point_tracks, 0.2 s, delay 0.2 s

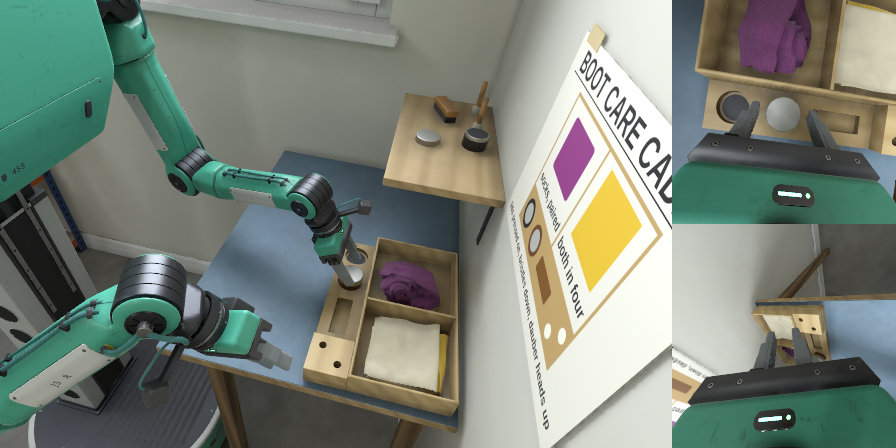R -87 195 566, 57 55 61, -79 14 60, 24. L 36 100 897, 42 75 52, -23 64 -73, 70. Base. Camera 731, 7 -74 -66
0: (210.6, 325.9, 0.493)
1: (284.8, 360.0, 0.553)
2: (263.7, 358.1, 0.579)
10: (328.3, 227.7, 0.835)
11: (346.7, 281.6, 0.864)
12: (354.7, 253.1, 0.930)
base: (0.000, 0.000, 0.000)

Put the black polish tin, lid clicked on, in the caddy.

0: (210.2, 325.9, 0.493)
1: (284.6, 360.0, 0.553)
2: (263.5, 358.1, 0.579)
10: (326.8, 219.0, 0.818)
11: (345.7, 274.3, 0.847)
12: (353.9, 245.8, 0.913)
